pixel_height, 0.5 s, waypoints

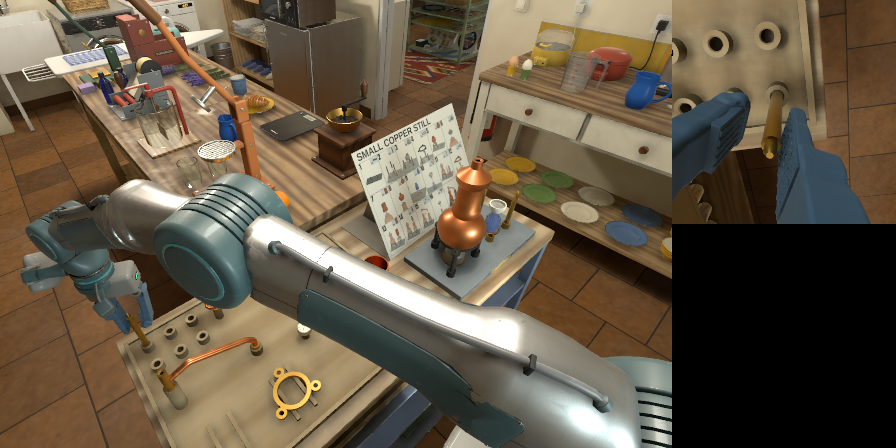R -432 633 437, 1 100 0, -96 1 -26, 26. Base. Camera 738, -2 66 75, 100 3 0

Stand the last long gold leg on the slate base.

R128322106500500500474 B500500500
